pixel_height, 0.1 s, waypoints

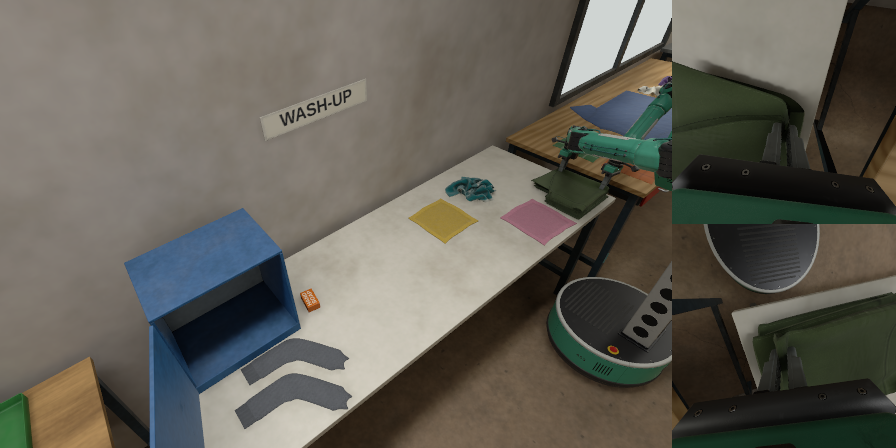R 1275 1263 1620, -22 96 -16, -79 -27 -56, 10. L 1149 1263 1807, -11 99 -7, 81 13 57, 8. Base. Camera 1326, -5 65 75, 100 8 0

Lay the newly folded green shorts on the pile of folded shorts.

R603185066500500501532 L561167065501500499534 B500500500
